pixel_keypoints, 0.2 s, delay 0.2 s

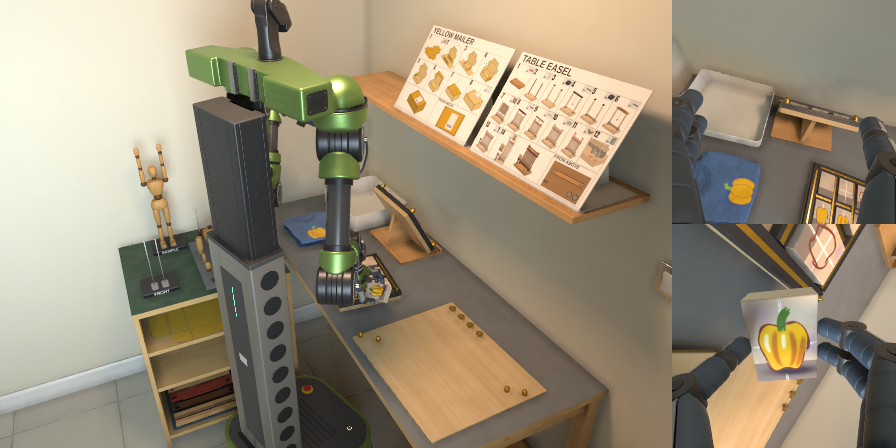R 134 226 1914, 52 45 72, 34 -89 30, 54, tips 0 -36 146, 12 35 147, -12 35 147. L -27 -370 2139, 76 26 59, 52 32 -80, 126, tips 0 75 145, 12 -74 147, -12 -74 147. Base. Camera 1268, -3 -86 -50

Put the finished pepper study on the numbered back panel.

R510566522524598522537580506t500502500i500498500m500498500 L467336500502359500483349500 B500500500
